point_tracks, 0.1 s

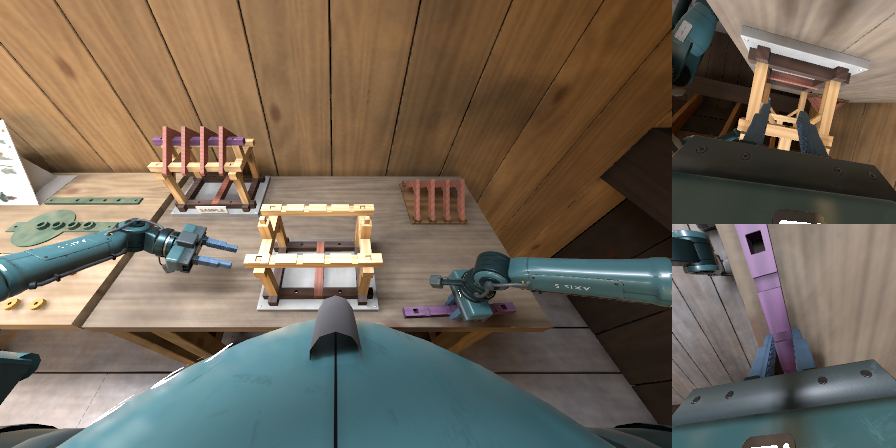R 314 232 604, 0 67 75, -4 -74 67, 24. L -276 84 579, 91 27 30, 0 -74 67, 38. Base. Head 0 48. Camera 619, 0 -67 -74
0: (471.5, 289.2, 0.514)
1: (454.6, 317.3, 0.589)
2: (448.4, 301.1, 0.618)
10: (176.1, 244.1, 0.543)
11: (231.9, 246.2, 0.599)
12: (224.8, 265.1, 0.560)
base: (0.000, 0.000, 0.000)
head: (-0.001, 0.839)

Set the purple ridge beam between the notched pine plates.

0: (472.9, 287.8, 0.509)
1: (453.9, 311.8, 0.592)
2: (451.0, 304.3, 0.605)
10: (176.2, 244.0, 0.543)
11: (232.0, 246.2, 0.599)
12: (224.9, 265.0, 0.560)
